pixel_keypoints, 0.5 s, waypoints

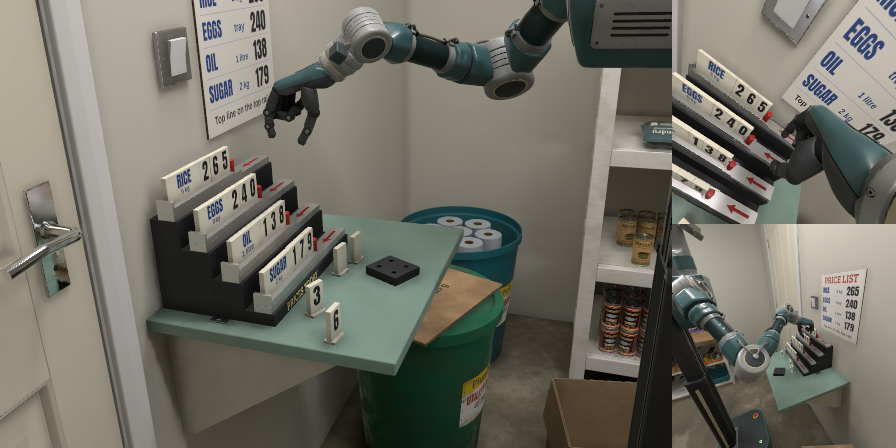R -87 -161 1186, -18 92 36, -95 -26 17, 25, tips 14 19 124, 16 75 126, 6 44 74, -10 40 66, -22 39 59. Base. Camera 1331, -4 -93 -37

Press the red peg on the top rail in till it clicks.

R507264500506367506479356499t501499500i499500500m500500500r500500500l500500499 B500500500
